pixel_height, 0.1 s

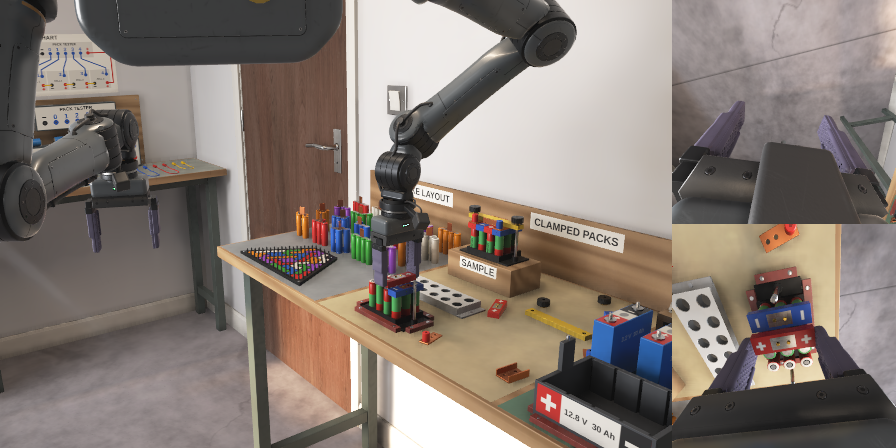R 113 434 1172, 0 100 0, -82 0 -57, 71. L -394 339 1114, 0 100 0, 98 0 18, 94. Base. Camera 523, -1 27 96, 100 2 0

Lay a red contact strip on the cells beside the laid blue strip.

R396276084500500500491 L126241185
